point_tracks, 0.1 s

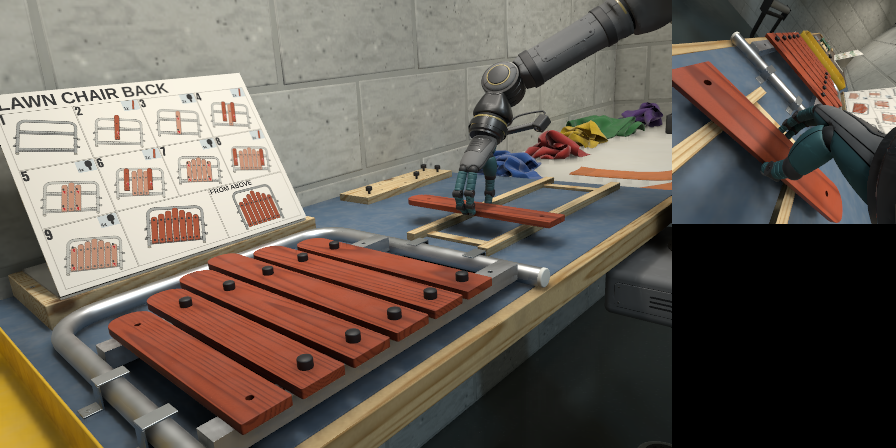R 241 -33 918, 10 96 27, -74 25 -63, 45, tips 13 11 105, 20 68 105, 6 68 105. Base. Camera 289, -10 -96 -27
0: (475.2, 132.5, 0.886)
1: (488.0, 199.1, 0.939)
2: (466.1, 208.0, 0.898)
3: (0.013, 0.011, 0.105)
4: (0.020, 0.068, 0.105)
5: (0.006, 0.068, 0.105)
base: (0.000, 0.000, 0.000)

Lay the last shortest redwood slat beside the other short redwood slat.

0: (475.1, 125.2, 0.883)
1: (485.7, 193.4, 0.931)
2: (468.7, 200.1, 0.899)
3: (0.014, 0.024, 0.103)
4: (0.019, 0.061, 0.104)
5: (0.006, 0.062, 0.104)
